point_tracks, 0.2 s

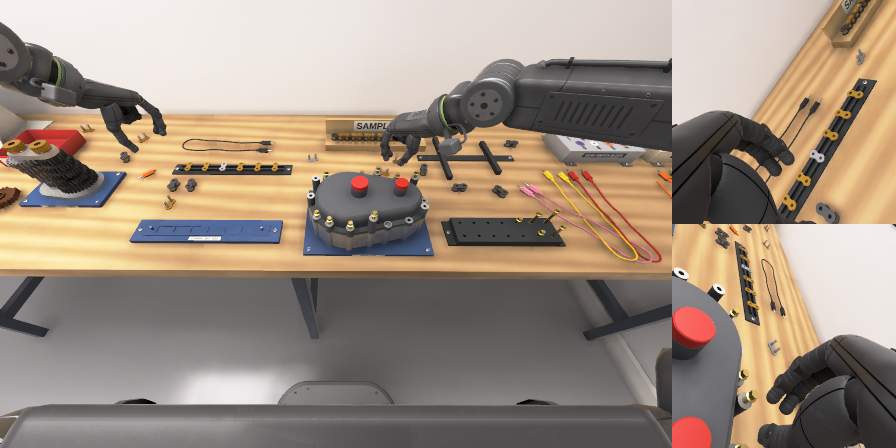R 122 -138 516, -6 49 87, -79 -55 26, 16, tips 13 25 105, 20 53 106, 5 54 106, -8 34 53, -19 33 48. L -360 -164 472, 1 60 80, -39 74 -55, 46, tips 13 -10 104, 20 -69 105, 5 -68 105, -8 -34 55, -18 -33 50. Base. Head 0 53. Camera 1349, 0 -60 -80
0: (413.0, 104.0, 0.412)
1: (401.2, 160.8, 0.511)
2: (386.5, 152.5, 0.520)
3: (0.013, 0.025, 0.105)
4: (0.020, 0.053, 0.106)
5: (0.005, 0.054, 0.106)
6: (-0.008, 0.034, 0.053)
7: (-0.019, 0.033, 0.048)
10: (96.2, 66.7, 0.376)
11: (130.2, 146.5, 0.454)
12: (158.6, 127.5, 0.490)
13: (0.013, -0.010, 0.104)
14: (0.020, -0.069, 0.105)
15: (0.005, -0.068, 0.105)
16: (-0.008, -0.034, 0.055)
17: (-0.018, -0.033, 0.050)
base: (0.000, 0.000, 0.000)
head: (0.002, 0.921)

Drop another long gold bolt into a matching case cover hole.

0: (452.6, 104.1, 0.399)
1: (432.3, 162.8, 0.498)
2: (416.4, 154.1, 0.507)
3: (0.013, 0.024, 0.105)
4: (0.020, 0.054, 0.106)
5: (0.006, 0.054, 0.106)
6: (-0.008, 0.034, 0.055)
7: (-0.018, 0.033, 0.048)
10: (96.5, 66.5, 0.376)
11: (130.4, 146.4, 0.453)
12: (158.9, 127.4, 0.490)
13: (0.012, -0.010, 0.104)
15: (0.005, -0.069, 0.105)
16: (-0.008, -0.033, 0.055)
17: (-0.018, -0.032, 0.050)
